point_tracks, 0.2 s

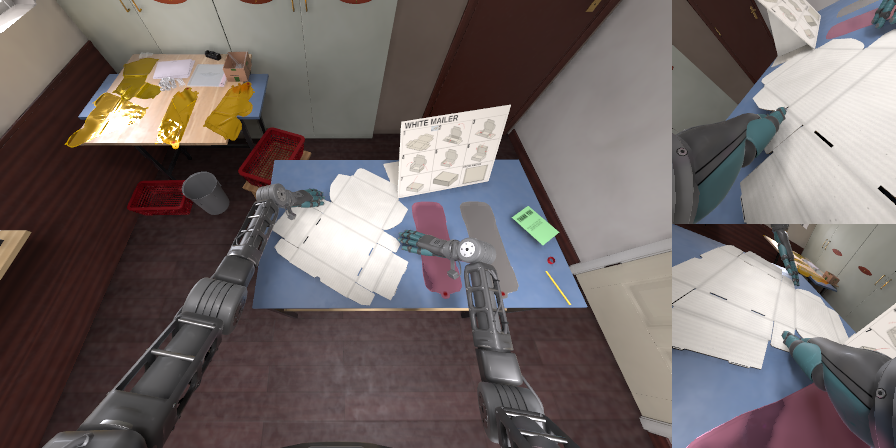R 310 121 826, 0 52 86, -66 -64 39, 28, tips 55 104 74, 26 141 100, 5 153 102, -18 145 97. L -122 -46 908, -1 51 86, -66 64 -39, 28, tips 55 -104 74, 26 -141 101, 5 -153 102, -18 -145 97. Base. Head 0 64. Camera 1586, 0 -44 -90
0: (430.9, 241.3, 0.723)
1: (424.4, 260.5, 0.817)
2: (413.8, 251.4, 0.835)
3: (0.055, 0.104, 0.074)
4: (0.026, 0.141, 0.100)
5: (0.005, 0.153, 0.102)
6: (-0.018, 0.145, 0.097)
10: (301.3, 193.2, 0.805)
11: (300.5, 215.5, 0.898)
12: (309.1, 208.1, 0.917)
13: (0.055, -0.104, 0.074)
14: (0.026, -0.141, 0.101)
15: (0.005, -0.153, 0.102)
16: (-0.018, -0.145, 0.097)
base: (0.000, 0.000, 0.000)
head: (-0.001, 1.115)

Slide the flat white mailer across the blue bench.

0: (430.1, 242.1, 0.728)
1: (423.7, 261.0, 0.821)
2: (413.3, 252.0, 0.840)
4: (0.027, 0.143, 0.097)
10: (301.5, 194.1, 0.810)
11: (300.7, 216.2, 0.903)
12: (309.2, 208.8, 0.922)
14: (0.027, -0.143, 0.097)
